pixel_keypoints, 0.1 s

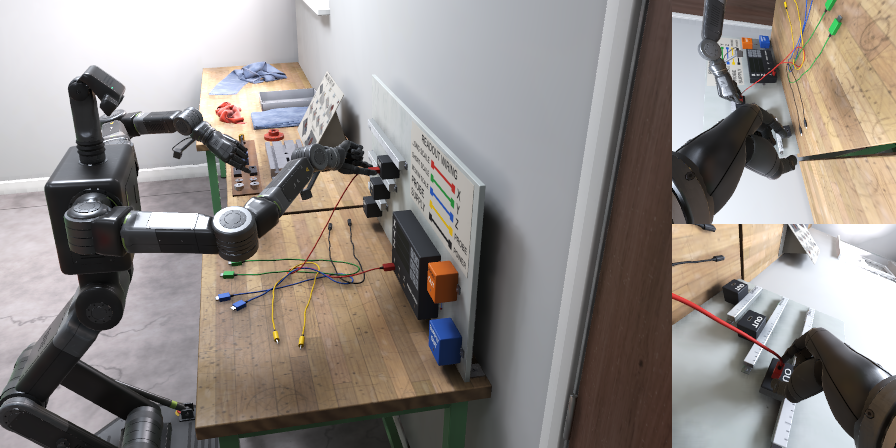R 93 -150 1725, 93 23 29, -17 -44 88, 17, tips 15 24 124, 15 69 126, 6 43 67, -10 41 60, -22 41 54. L -288 -176 1982, 64 46 62, -49 -37 79, 19, tips 15 -23 124, 15 -71 125, 6 -43 74, -10 -40 66, -21 -39 60. Base. Camera 908, -3 -90 -44

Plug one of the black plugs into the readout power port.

R490399499533419497529411501t500500500i501501500m500500505r500500503l501499502 L381386500408414498411418502t500497500i500503500m500500500l500500499 B500500500
